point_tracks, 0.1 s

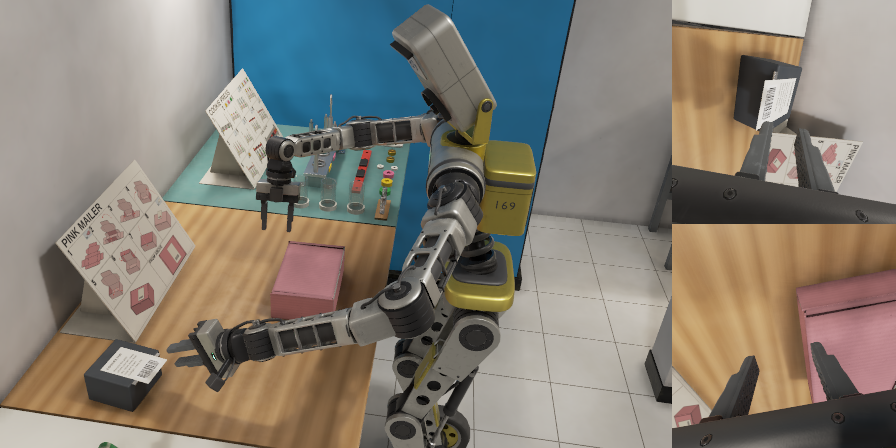R -159 6 1823, -7 96 27, 100 9 -5, 56. L -321 266 1383, -87 20 45, -39 -85 -36, 24. Base. Camera 1099, 3 -85 -52
0: (277.7, 181.5, 1.791)
1: (261.6, 224.1, 1.825)
2: (289.6, 226.5, 1.821)
10: (223.8, 346.9, 1.328)
11: (171.6, 345.6, 1.375)
12: (181.9, 362.6, 1.391)
base: (0.000, 0.000, 0.000)

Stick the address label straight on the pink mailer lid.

0: (277.8, 181.5, 1.791)
1: (261.7, 224.1, 1.825)
2: (289.7, 226.6, 1.821)
10: (224.0, 348.0, 1.331)
11: (171.7, 346.0, 1.377)
12: (181.8, 363.1, 1.393)
